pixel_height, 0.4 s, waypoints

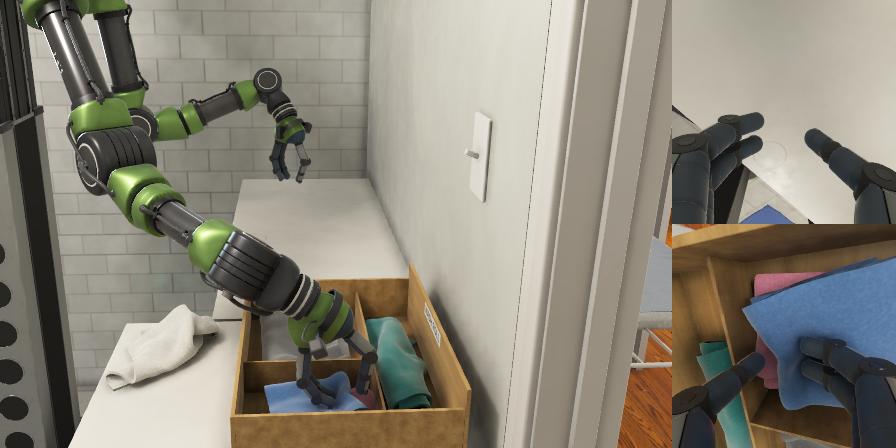R 17 540 852, 30 95 2, -95 30 -7, 31, tips 0 -25 146, 12 23 146, -12 23 146. L -110 459 1729, 3 100 -2, 76 -4 -65, 36, tips 0 27 145, 12 -26 147, -12 -26 147. Base. Camera 602, 0 32 95, 100 -1 0

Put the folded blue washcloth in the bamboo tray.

R351386066501500493501t500500500i500501500m500501500 L290174142500500500501t500500500i500500500m500500500 B500500500
